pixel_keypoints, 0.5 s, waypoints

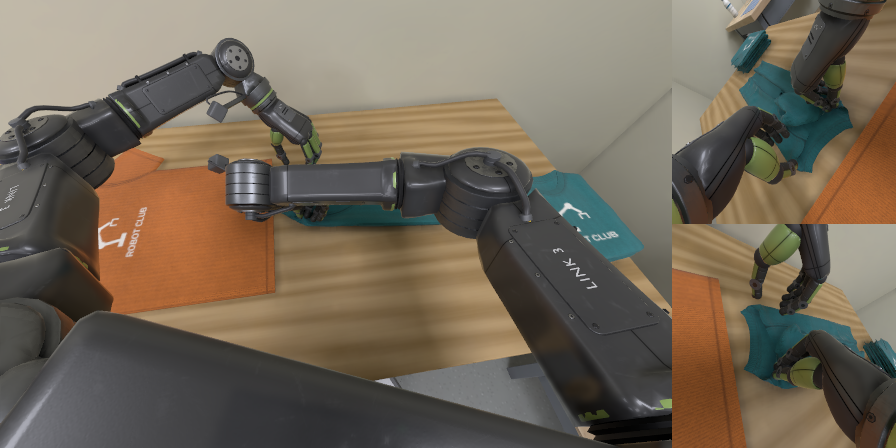R -72 -25 581, 0 54 84, 56 -70 45, 0, tips 19 42 126, 23 55 127, 8 49 126, -13 47 121, -28 49 110. L -92 -142 612, 0 55 84, -96 -24 15, 36, tips 15 -21 124, 21 -73 125, 4 -72 125, -13 -73 122, -27 -75 109. Base. Head 13 57. Camera 493, 0 -55 -84

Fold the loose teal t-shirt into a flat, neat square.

R461425506461493493474470516t496482498i497516498m497524500r501519501l499522500 L452339500447403501473411499t500500500i501500501m500500500r500501500l500501500 B500500500
